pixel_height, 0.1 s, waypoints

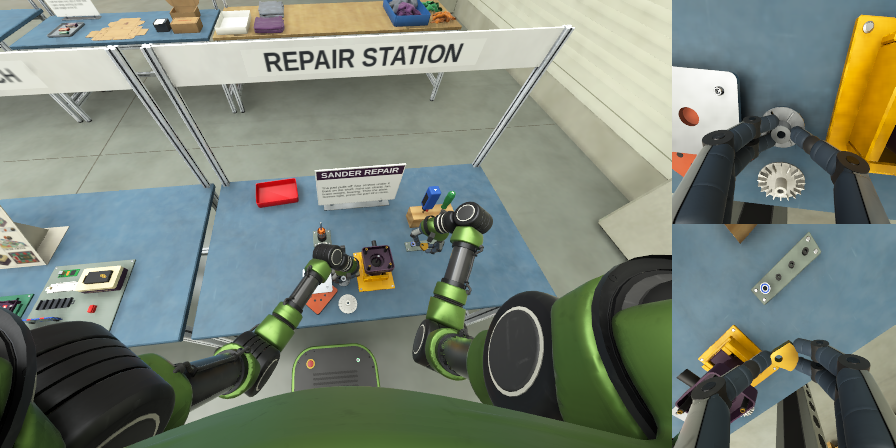R 316 770 387, 2 100 -1, 87 -3 -49, 21, tips 0 -21 145, 12 18 147, -12 18 146. L 32 918 318, -6 100 -1, 99 6 10, 12, tips 0 15 144, 12 -14 146, -12 -15 146. Base. Head -4 58. Camera 944, 0 85 53, 100 0 0

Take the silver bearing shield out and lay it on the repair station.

R423245174500500501485t500517493i500485495m500486494 L343277021501500499488t500500500i500500500m500500499 B500500500 E497501
